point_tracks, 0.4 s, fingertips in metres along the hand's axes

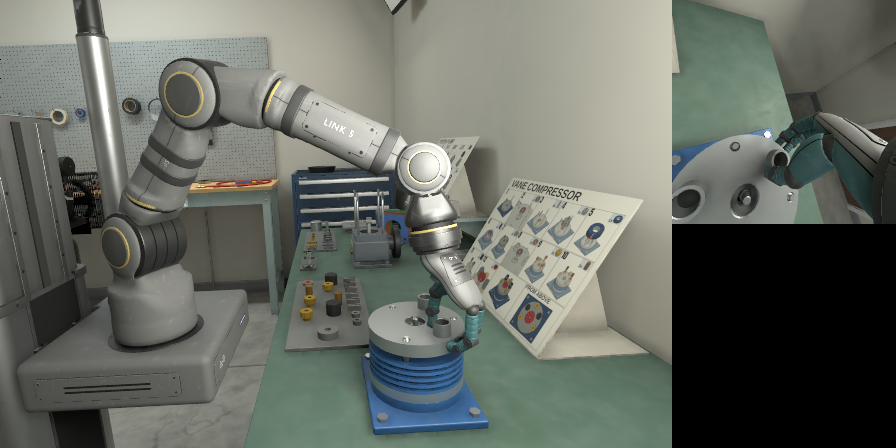R 145 143 523, -16 85 50, 54 50 -68, 27, tips 12 19 104, 21 58 106, 5 59 105. Base. Camera 368, -4 -98 -20
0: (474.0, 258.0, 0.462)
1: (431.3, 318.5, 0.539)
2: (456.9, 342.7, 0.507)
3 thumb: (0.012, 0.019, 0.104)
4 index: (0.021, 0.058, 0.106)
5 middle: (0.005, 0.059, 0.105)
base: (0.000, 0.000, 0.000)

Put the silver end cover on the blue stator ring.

0: (474.2, 268.4, 0.463)
1: (434.8, 330.3, 0.536)
2: (452.2, 347.4, 0.514)
3 thumb: (0.013, 0.042, 0.097)
4 index: (0.018, 0.045, 0.102)
5 middle: (0.005, 0.047, 0.101)
